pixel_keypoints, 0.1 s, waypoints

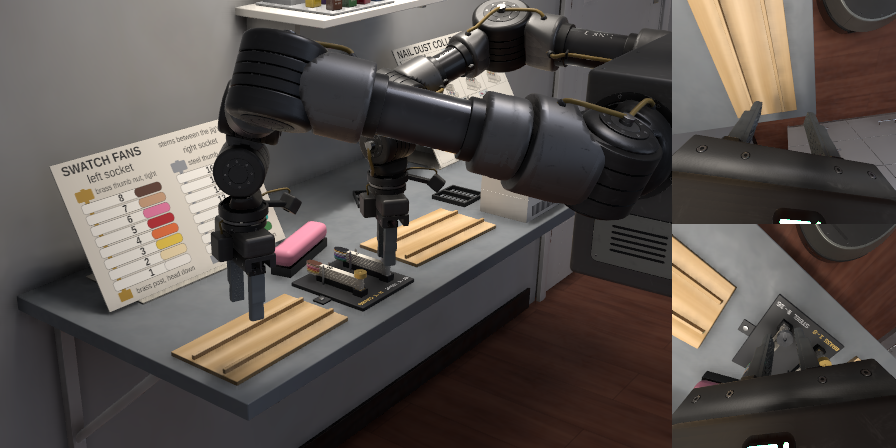R 88 53 1706, 1 93 37, 21 36 -91, 29. L -130 113 1413, -1 93 37, 48 33 -81, 60. Base. Camera 743, 0 -93 -37

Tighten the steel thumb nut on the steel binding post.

R550447500542536498557551501 L408500500421631500399600500 B500500500
